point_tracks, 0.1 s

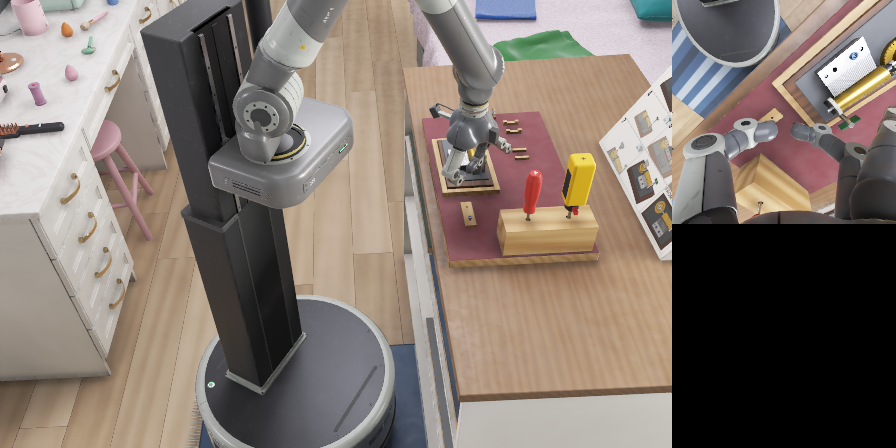R 296 -113 1503, 5 71 70, 67 -54 51, 15, tips 0 -20 158, 30 125 157, 0 18 160, -30 125 157. Base. Camera 1066, -6 -73 -68
0: (469.7, 130.7, 1.420)
1: (460.3, 177.4, 1.494)
2: (469.1, 169.6, 1.512)
3: (0.000, -0.020, 0.158)
4: (0.030, 0.125, 0.157)
5: (0.000, 0.018, 0.160)
6: (-0.030, 0.125, 0.157)
base: (0.000, 0.000, 0.000)

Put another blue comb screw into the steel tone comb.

0: (474.3, 144.8, 1.384)
1: (463.2, 191.0, 1.461)
2: (476.1, 185.2, 1.473)
4: (0.030, 0.124, 0.158)
6: (-0.030, 0.124, 0.157)
